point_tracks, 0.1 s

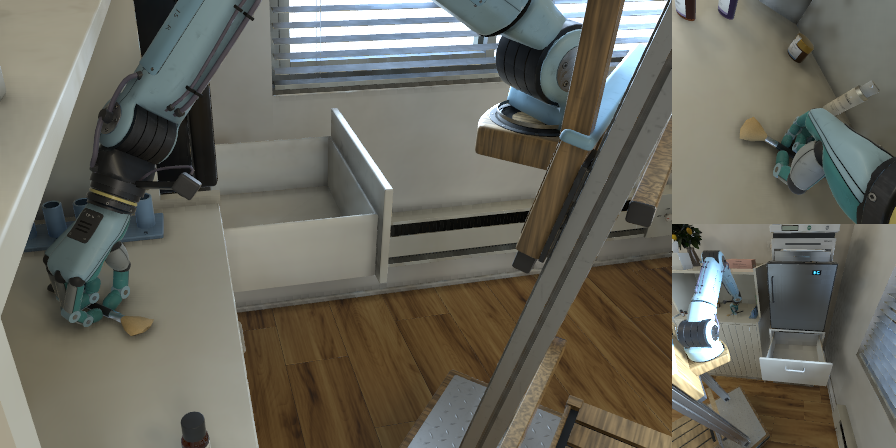R -292 115 790, -2 87 50, -51 42 -75, 1, tips 18 34 106, 19 56 107, 6 43 73, -10 40 64, -21 39 58. Camera 1311, 2 -87 -50
0: (83.3, 233.0, 0.730)
1: (107.0, 311.3, 0.798)
2: (94.0, 320.1, 0.782)
3: (0.018, 0.034, 0.106)
4: (0.019, 0.056, 0.107)
5: (0.006, 0.043, 0.073)
6: (-0.010, 0.040, 0.064)
7: (-0.021, 0.039, 0.058)

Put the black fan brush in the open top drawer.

0: (81.4, 223.8, 0.724)
1: (105.1, 303.7, 0.792)
2: (92.4, 312.1, 0.777)
3: (0.018, 0.037, 0.104)
4: (0.019, 0.053, 0.106)
5: (0.006, 0.043, 0.070)
6: (-0.010, 0.040, 0.061)
7: (-0.020, 0.039, 0.056)
